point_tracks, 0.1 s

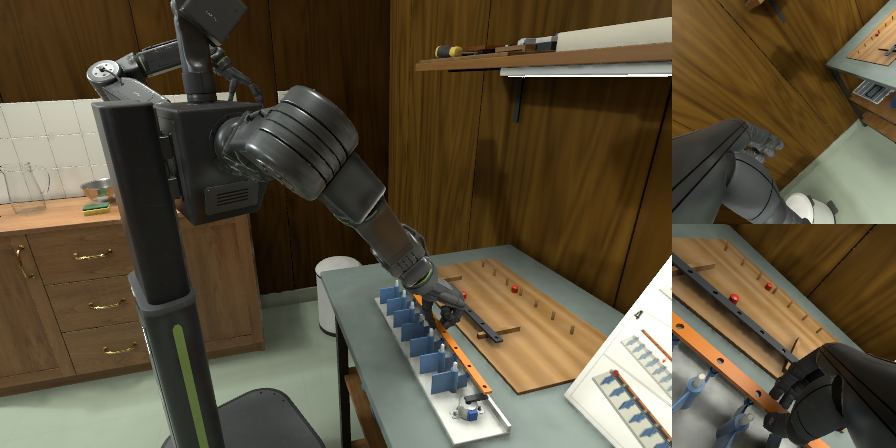R 200 190 735, 3 92 39, 97 -12 19, 10, tips 13 26 105, 20 49 106, 6 48 105, -8 34 51, -18 34 46. L -294 -386 1235, 4 93 36, -98 10 -14, 81, tips 13 10 103, 18 -89 104, 3 -90 105, -11 -90 102, -24 -88 86. Camera 1310, -4 -93 -36
0: (443.5, 267.3, 0.687)
1: (431.6, 323.0, 0.732)
2: (445.8, 320.4, 0.738)
3: (0.013, 0.026, 0.105)
4: (0.020, 0.049, 0.106)
5: (0.006, 0.048, 0.105)
6: (-0.008, 0.034, 0.051)
7: (-0.018, 0.034, 0.046)
10: (239.2, 63.5, 1.192)
11: (228.1, 104.5, 1.228)
12: (259.8, 102.9, 1.242)
13: (0.013, 0.010, 0.103)
14: (0.018, -0.089, 0.104)
15: (0.003, -0.090, 0.105)
16: (-0.011, -0.090, 0.102)
17: (-0.024, -0.088, 0.086)

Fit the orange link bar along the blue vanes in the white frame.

0: (443.6, 267.6, 0.687)
1: (433.9, 323.0, 0.732)
2: (443.5, 321.2, 0.736)
3: (0.013, 0.031, 0.103)
4: (0.019, 0.048, 0.105)
5: (0.005, 0.045, 0.104)
